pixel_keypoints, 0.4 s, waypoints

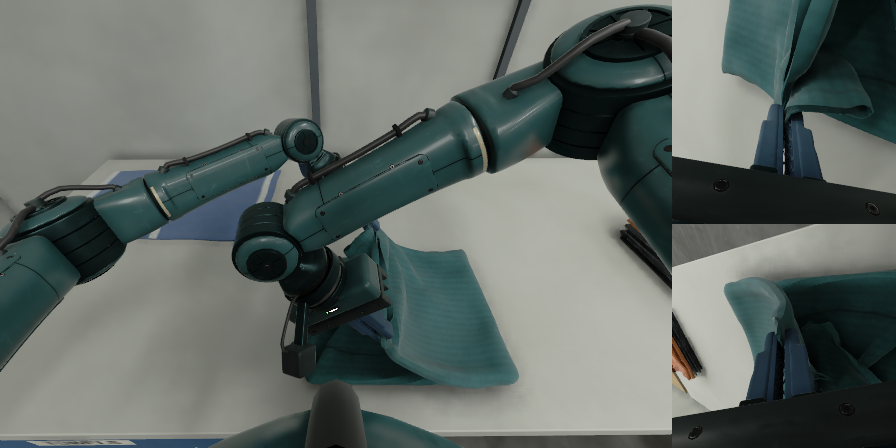R 60 142 393, 60 60 53, -80 45 40, 4. L 65 2 548, 58 60 54, -81 42 41, 4. Base. Head 0 42. Camera 1334, 0 -74 -67

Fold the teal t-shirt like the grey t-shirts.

R485592521546652520534658515 L492438515526504512534499514 B500500500 E500499
